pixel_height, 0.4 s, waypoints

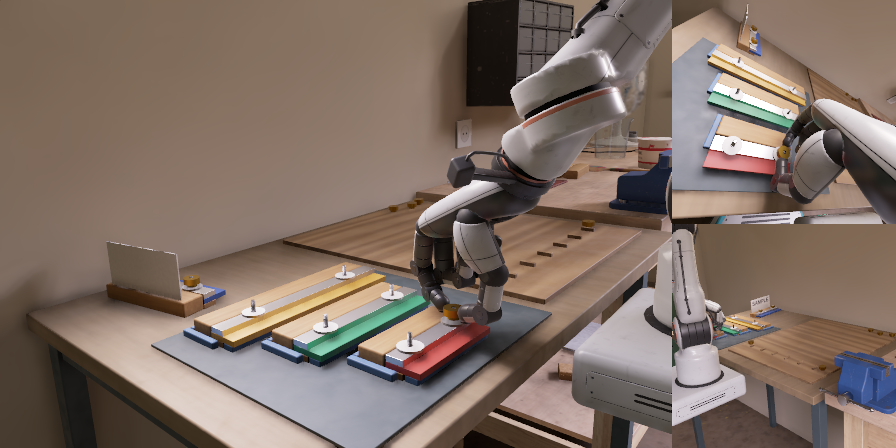R 136 281 647, 0 100 0, -46 0 89, 12, tips 24 42 155, 26 88 157, 9 63 99, -14 59 88, -30 57 79. Camera 317, -1 24 97, 100 4 0

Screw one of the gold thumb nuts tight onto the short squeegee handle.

R454316035500500500494t484505500i515495500m500500500r500500499l500500500
